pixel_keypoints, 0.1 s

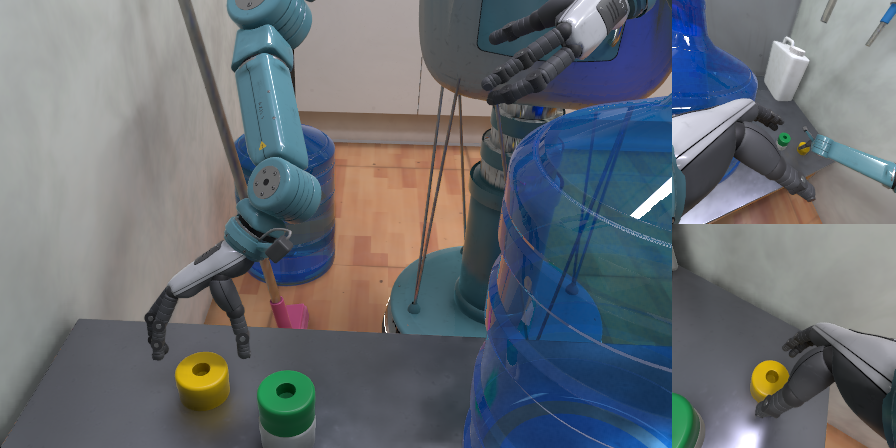R -166 154 784, 0 98 20, -100 0 1, 89, tips 15 -5 124, 21 99 125, 4 98 125. L 177 -179 692, -80 30 51, 22 -65 73, 96, tips 15 12 123, 21 -106 124, 4 -106 125. Camera 628, 0 -84 -55

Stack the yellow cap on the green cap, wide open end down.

R360549504406690502320686506t500500500i500500500m500500500 L771177500
